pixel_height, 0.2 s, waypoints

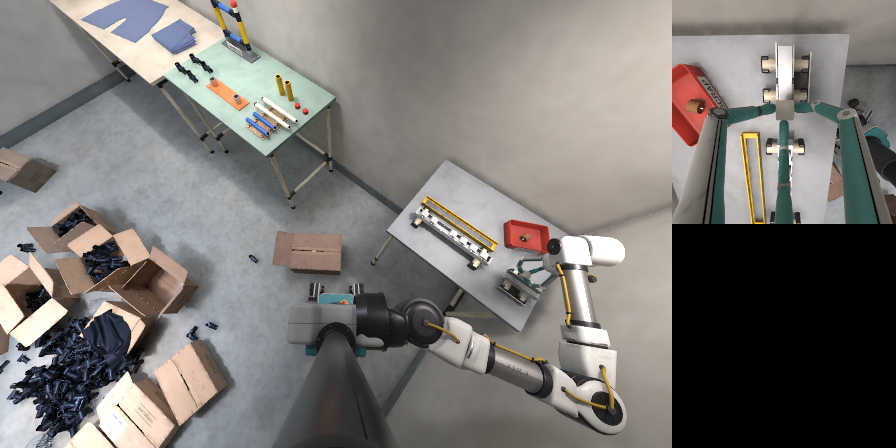R 732 885 134, 11 99 -6, -94 8 -32, 26, tips 0 -20 199, 19 12 199, -13 8 198. Base. Camera 1022, -1 93 36, 100 1 0

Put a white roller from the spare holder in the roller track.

R510262141502500498485t500504499i494495498m503499499 B500500500
